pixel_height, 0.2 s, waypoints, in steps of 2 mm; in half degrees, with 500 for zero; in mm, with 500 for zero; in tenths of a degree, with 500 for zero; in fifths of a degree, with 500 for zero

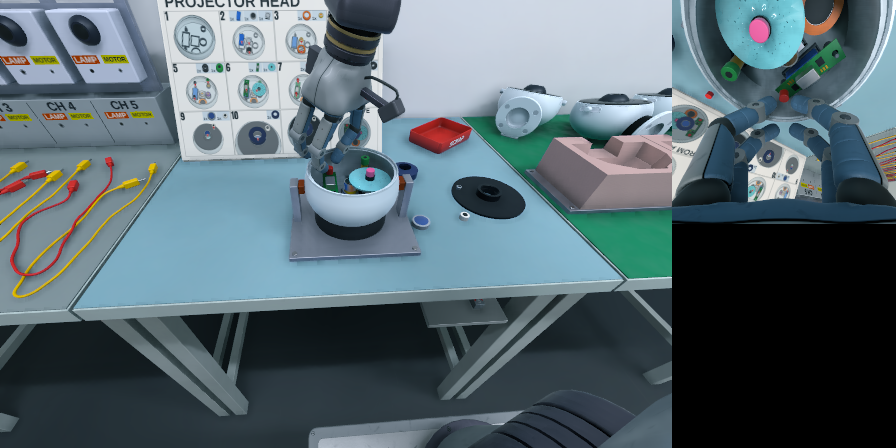R -23 209 387, -24 95 19, -61 0 -79, 15, tips 18 -15 147, 18 16 147, -18 13 146, -18 -13 146. Base. Head -4 43. Camera 1071, 0 68 73, 100 0 0

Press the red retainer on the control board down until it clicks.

R321150433t500500500i500499500m500501500r500499500 B500500500 E499500
